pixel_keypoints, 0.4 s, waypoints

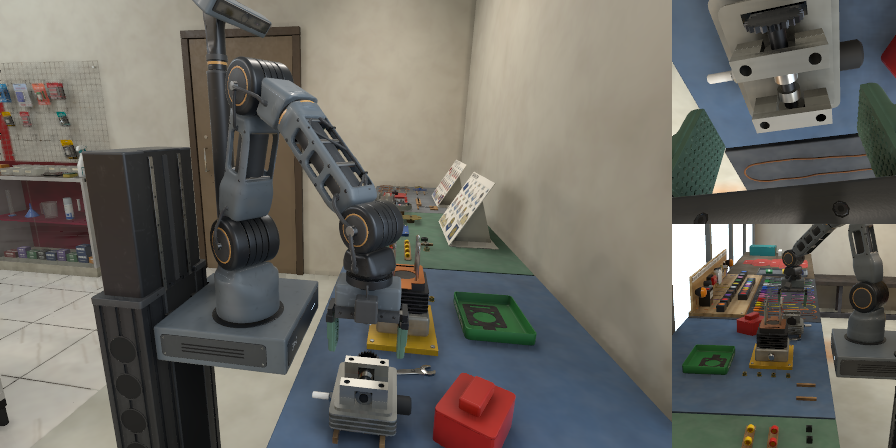R 48 185 577, -2 97 25, 99 6 -15, 94. Base. Camera 456, 1 -97 -25

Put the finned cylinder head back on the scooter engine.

R532634540494728535566740536
